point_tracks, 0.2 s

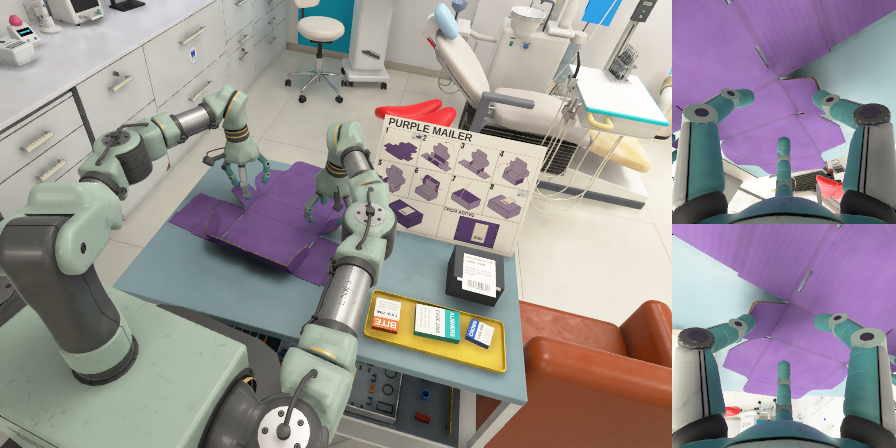R -28 -29 1097, -21 66 72, -89 -44 14, 75, tips 0 -44 146, 40 23 147, -40 23 146. L -241 -108 1152, 5 75 66, -91 -23 33, 75, tips 0 45 146, 40 -23 147, -40 -23 147. Base. Camera 809, 9 -72 -69
0: (333.8, 178.2, 1.010)
1: (340.4, 219.6, 1.090)
2: (308.6, 204.1, 1.104)
3: (0.000, -0.044, 0.146)
4: (0.040, 0.023, 0.147)
5: (-0.040, 0.023, 0.146)
10: (239.2, 146.1, 1.073)
11: (233.5, 180.7, 1.167)
12: (262.6, 187.5, 1.136)
13: (0.000, 0.045, 0.146)
14: (0.040, -0.023, 0.147)
15: (-0.040, -0.023, 0.147)
base: (0.000, 0.000, 0.000)

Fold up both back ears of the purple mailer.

0: (337.1, 180.5, 1.005)
1: (339.2, 219.5, 1.090)
2: (312.9, 205.7, 1.098)
3: (0.000, -0.035, 0.145)
4: (0.039, 0.023, 0.147)
10: (235.3, 145.7, 1.074)
11: (234.6, 181.3, 1.166)
12: (258.3, 186.0, 1.137)
13: (0.000, 0.034, 0.145)
